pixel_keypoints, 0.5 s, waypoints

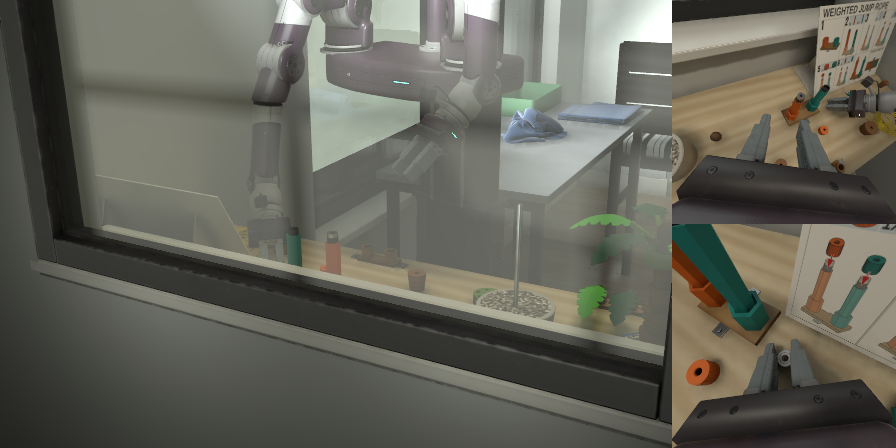R -135 106 1895, 13 89 -44, -99 8 -13, 21. L 137 -104 1711, -66 75 -5, -41 -30 86, 38. Base. Camera 766, -3 -94 -34

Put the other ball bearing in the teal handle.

R432486496446558496430560496 L608352500 B500500500
